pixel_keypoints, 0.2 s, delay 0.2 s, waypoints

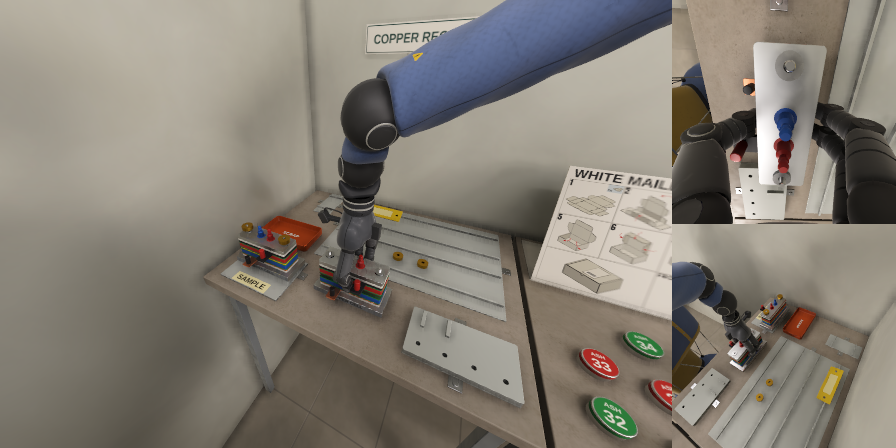R 42 117 552, 0 83 56, 47 -50 73, 50, tips 0 -36 176, 15 36 178, -15 36 178. Base. Head 7 34. Camera 470, 0 -83 -56

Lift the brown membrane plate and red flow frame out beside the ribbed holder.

R519493465512571479522548462t500519494i500484496m500484496 B500500500
